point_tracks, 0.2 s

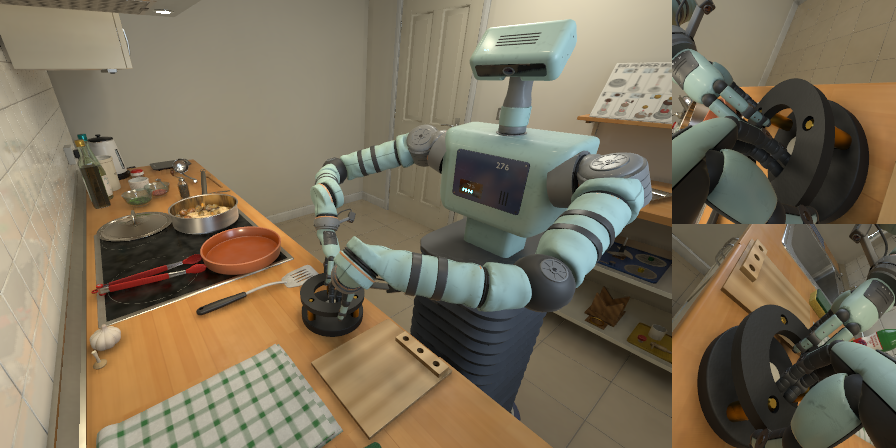R -19 130 796, -16 90 39, 21 42 -88, 37, tips 13 14 104, 17 64 105, 3 65 105. L 5 184 692, -16 90 40, 21 42 -88, 38, tips 12 -14 104, 18 -65 105, 4 -65 105. Base. Camera 1437, -1 -90 -44
0: (335.1, 232.1, 0.748)
1: (325.2, 268.3, 0.821)
2: (329.5, 281.1, 0.770)
3: (0.013, 0.014, 0.104)
4: (0.017, 0.064, 0.105)
5: (0.003, 0.065, 0.105)
10: (346.7, 259.8, 0.644)
11: (340.3, 315.7, 0.666)
12: (334.4, 298.2, 0.718)
13: (0.012, -0.014, 0.104)
14: (0.018, -0.065, 0.105)
15: (0.004, -0.065, 0.105)
base: (0.000, 0.000, 0.000)

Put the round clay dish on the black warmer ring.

0: (335.1, 231.4, 0.748)
1: (325.3, 267.7, 0.820)
2: (329.5, 280.5, 0.770)
5: (0.003, 0.064, 0.105)
10: (346.9, 259.2, 0.644)
11: (340.4, 314.9, 0.666)
12: (334.6, 297.7, 0.717)
14: (0.018, -0.064, 0.105)
15: (0.004, -0.064, 0.105)
